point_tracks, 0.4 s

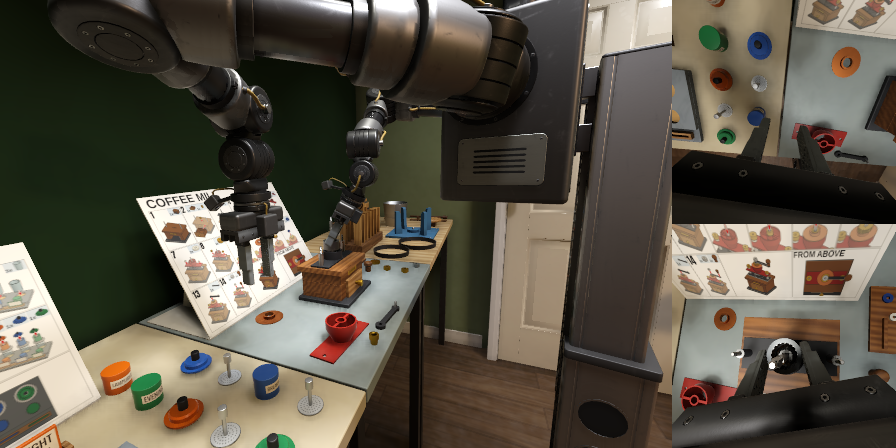R -13 44 883, -43 87 26, 18 -20 96, 44. L -144 92 571, 4 98 20, 54 -19 82, 39. Base. Camera 1227, -4 -98 -19
0: (348.8, 201.6, 0.853)
1: (328.2, 241.2, 0.853)
2: (332.5, 235.8, 0.914)
10: (251.5, 208.9, 0.547)
11: (269.0, 267.7, 0.595)
12: (245.5, 277.8, 0.546)
base: (0.000, 0.000, 0.000)

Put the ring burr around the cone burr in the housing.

0: (352.3, 204.4, 0.852)
1: (329.8, 242.3, 0.858)
2: (333.3, 237.5, 0.910)
10: (251.7, 208.8, 0.547)
11: (269.1, 267.7, 0.595)
12: (245.7, 277.8, 0.546)
